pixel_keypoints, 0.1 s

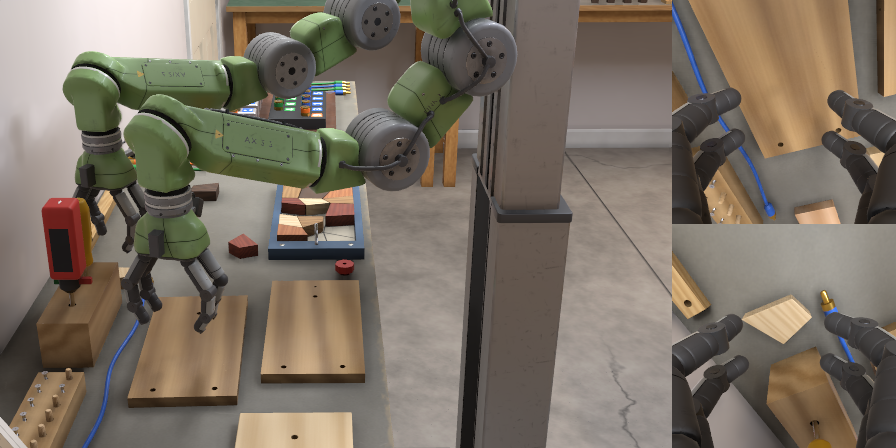R -357 19 1448, 1 91 41, 91 16 -38, 61, tips 19 -38 147, 18 38 146, -18 38 146, -18 -38 146. L -213 118 1213, 0 92 40, 96 11 -26, 65, tips 19 40 146, 18 -41 147, -18 -41 147, -18 41 147. Base. Camera 679, 0 -92 -40

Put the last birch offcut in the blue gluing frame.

R270428505257527502297537506t500500500i500500500m500500500r500500500 L335507500369635501315623500t500500500m500500500r500500500 B500500500
